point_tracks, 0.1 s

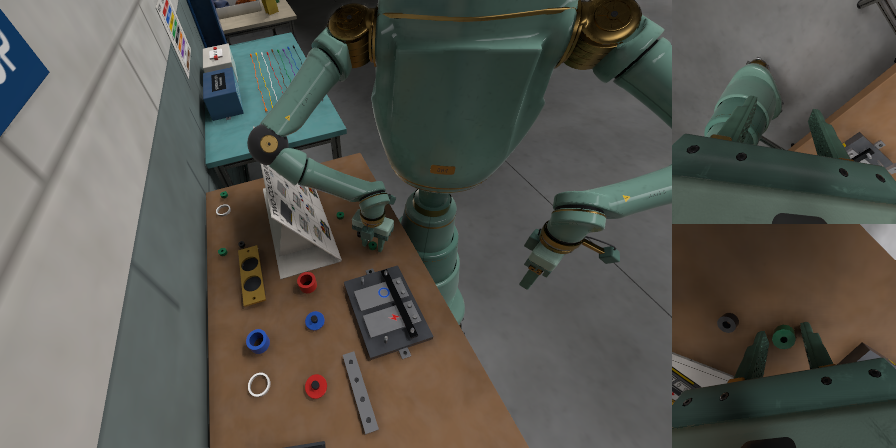R 114 64 972, 9 65 76, 87 31 -38, 41. L 455 112 722, 10 64 76, -72 57 -39, 66. Base. Camera 806, -10 -65 -76
0: (371.5, 218.2, 0.881)
1: (362.8, 240.4, 0.984)
2: (381.0, 247.2, 0.961)
10: (555.8, 240.6, 0.631)
11: (523.9, 283.9, 0.705)
12: (541.5, 260.3, 0.739)
base: (0.000, 0.000, 0.000)

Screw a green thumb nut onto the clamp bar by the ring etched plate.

0: (371.6, 218.3, 0.881)
1: (368.7, 242.7, 0.976)
2: (375.1, 245.0, 0.968)
10: (555.8, 240.7, 0.631)
11: (524.0, 284.0, 0.705)
12: (541.6, 260.3, 0.739)
